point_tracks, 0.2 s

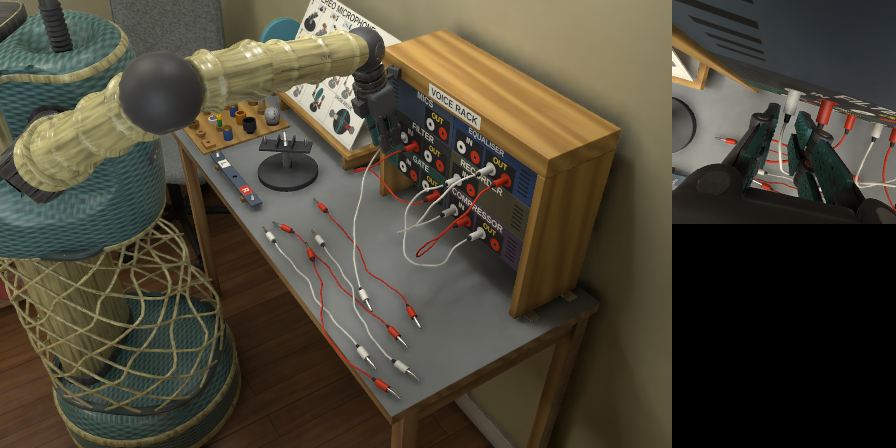R 110 -188 1452, 25 64 72, 51 54 -67, 21. Camera 1827, -3 -76 -65
0: (373.6, 93.7, 1.366)
1: (380.1, 132.5, 1.466)
2: (390.8, 141.2, 1.439)

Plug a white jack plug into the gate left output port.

0: (359.8, 86.2, 1.337)
1: (366.8, 125.9, 1.439)
2: (378.4, 136.1, 1.407)
